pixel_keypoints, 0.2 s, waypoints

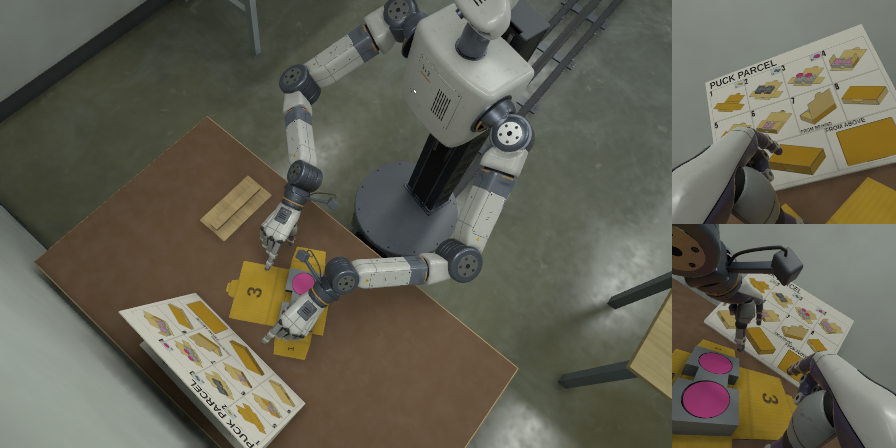R -152 82 1336, -18 75 63, -47 50 -73, 71, tips 15 -12 123, 16 105 124, 6 44 74, -10 40 66, -21 39 59. L -153 258 1256, -57 44 69, 42 -56 71, 60, tips 15 4 124, 15 -98 125, 6 -43 74, -10 -40 66, -22 -39 59. Base. Camera 1360, 7 -38 -92

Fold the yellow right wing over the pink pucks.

R448493500453529502433559498t500500500i500501500m500500500r500500499l500500500 L458636497442645498421675490t500505500i500496499m500500499r500500500l500500500 B500500500
